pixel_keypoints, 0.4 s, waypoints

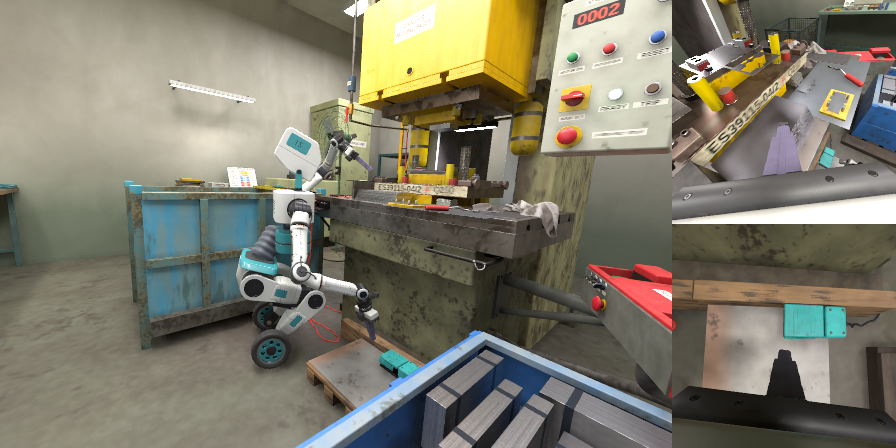R 181 558 1379, 24 94 26, 51 10 -85, 0. L 198 -313 1607, 74 66 -9, -24 13 -96, 0. Base. Camera 890, 4 -99 -16

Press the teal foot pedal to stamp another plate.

R540648524546676524549679524 L518397500 B500500500
